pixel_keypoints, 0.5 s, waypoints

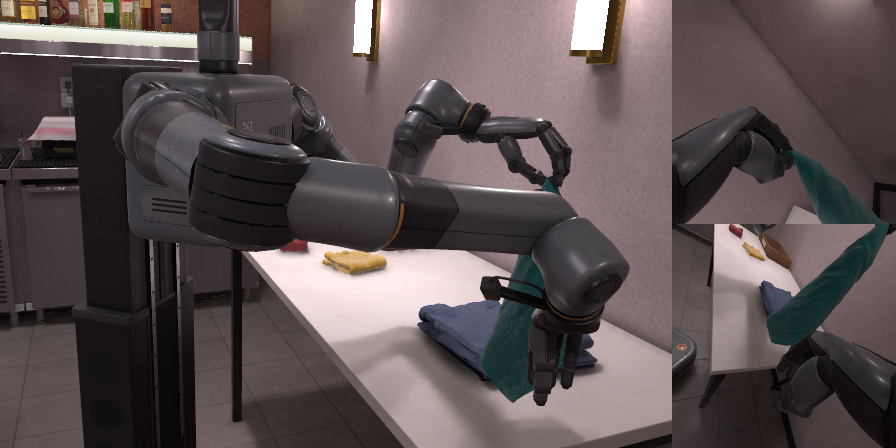R 262 204 773, -5 97 25, 32 -22 92, 30, tips 17 23 124, 26 70 125, 6 70 125, -15 70 121. L 328 -67 927, 48 87 -3, -76 43 49, 0, tips 17 -43 121, 24 -57 124, 6 -56 123, -13 -53 121. Base. Camera 1367, 4 -97 -25

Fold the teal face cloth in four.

R715605500702749503703724497t500500500i500500500m500500500r500500500 L673333500t502485493i499512495m500503498r500500500
